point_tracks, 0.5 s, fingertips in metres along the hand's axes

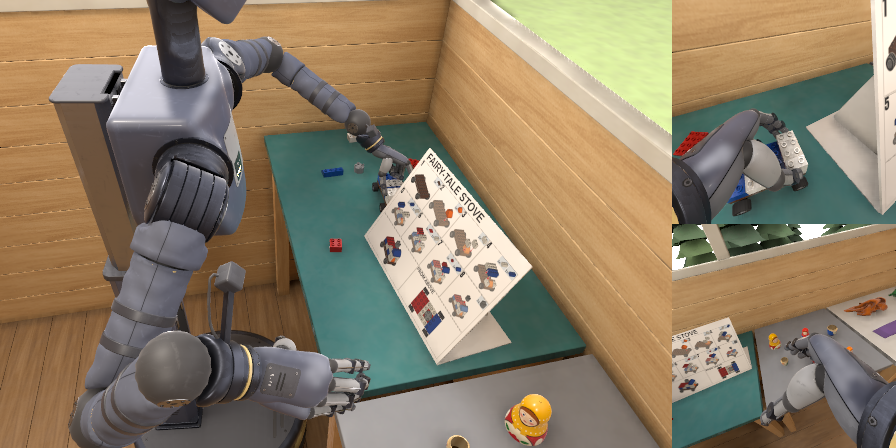R -20 176 672, 21 9 97, 94 27 -22, 96, tips 15 -12 123, 21 106 124, 4 106 125, -13 107 122, -28 104 102. L 176 -95 1432, 5 98 17, -99 7 -13, 57, tips 19 -11 124, 24 -84 125, 7 -83 124, -10 -43 56, -22 -42 51. Base. Camera 1723, 5 -74 -67
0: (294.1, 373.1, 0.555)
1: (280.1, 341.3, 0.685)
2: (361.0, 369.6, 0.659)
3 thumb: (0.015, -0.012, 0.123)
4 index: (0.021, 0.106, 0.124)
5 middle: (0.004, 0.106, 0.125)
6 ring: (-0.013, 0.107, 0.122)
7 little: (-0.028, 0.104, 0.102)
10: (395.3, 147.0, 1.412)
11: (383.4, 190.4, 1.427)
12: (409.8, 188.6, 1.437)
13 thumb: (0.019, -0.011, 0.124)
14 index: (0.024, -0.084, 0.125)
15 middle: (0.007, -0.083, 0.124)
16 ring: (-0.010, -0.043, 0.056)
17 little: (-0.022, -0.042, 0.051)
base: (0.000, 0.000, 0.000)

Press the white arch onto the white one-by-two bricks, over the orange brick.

0: (296.9, 371.6, 0.556)
1: (282.2, 340.1, 0.686)
2: (363.1, 368.5, 0.660)
10: (395.9, 147.2, 1.412)
11: (386.0, 190.4, 1.431)
12: (407.5, 189.0, 1.439)
13 thumb: (0.018, -0.024, 0.123)
14 index: (0.024, -0.078, 0.125)
15 middle: (0.007, -0.078, 0.124)
16 ring: (-0.011, -0.043, 0.056)
17 little: (-0.021, -0.041, 0.052)
